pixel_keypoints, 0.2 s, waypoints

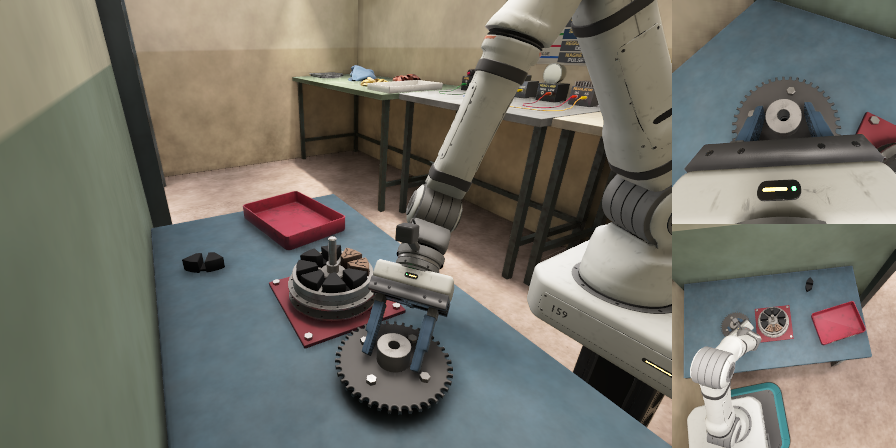R 76 177 503, -34 88 -33, -89 -19 41, 57. Camera 425, -1 -90 -44

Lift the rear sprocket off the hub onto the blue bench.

R578570500584707499528677502
